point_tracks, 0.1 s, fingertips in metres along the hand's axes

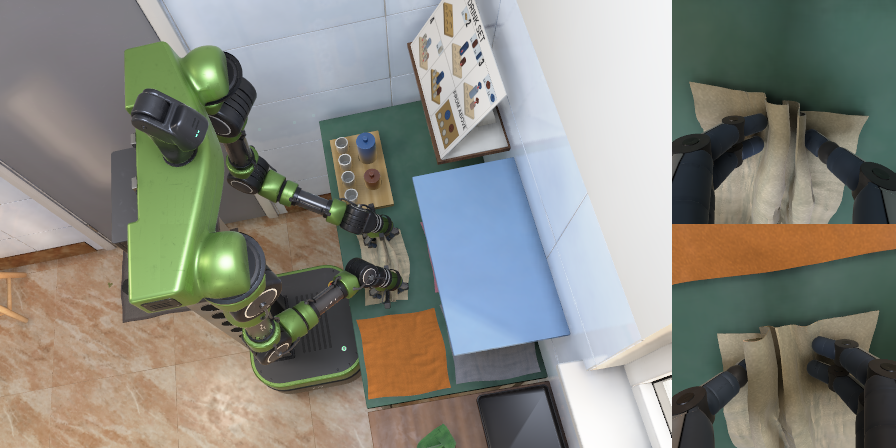R 172 219 1862, 13 38 92, -99 10 10, 41, tips 0 -27 145, 12 33 146, -12 28 146. L 152 54 1935, 12 38 91, 97 -24 -3, 32, tips 0 25 144, 12 -23 146, -12 -25 146. Base. Camera 1825, -13 -38 -91
0: (386.6, 279.8, 1.752)
1: (397.6, 289.8, 1.859)
2: (378.9, 291.5, 1.865)
3 thumb: (0.000, -0.027, 0.145)
4 index: (0.012, 0.033, 0.146)
5 middle: (-0.012, 0.028, 0.146)
10: (378.1, 225.5, 1.825)
11: (387.6, 237.2, 1.934)
12: (372.6, 240.9, 1.936)
13 thumb: (0.000, 0.025, 0.144)
14 index: (0.012, -0.023, 0.146)
15 middle: (-0.012, -0.025, 0.146)
base: (0.000, 0.000, 0.000)

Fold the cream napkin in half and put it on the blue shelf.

0: (386.8, 280.3, 1.755)
1: (398.7, 290.2, 1.862)
2: (378.7, 292.0, 1.868)
3 thumb: (0.000, -0.034, 0.147)
4 index: (0.012, 0.031, 0.148)
5 middle: (-0.012, 0.034, 0.148)
10: (378.4, 225.7, 1.828)
11: (388.5, 237.2, 1.937)
12: (372.5, 241.2, 1.939)
13 thumb: (0.000, 0.031, 0.146)
14 index: (0.012, -0.027, 0.147)
15 middle: (-0.012, -0.026, 0.148)
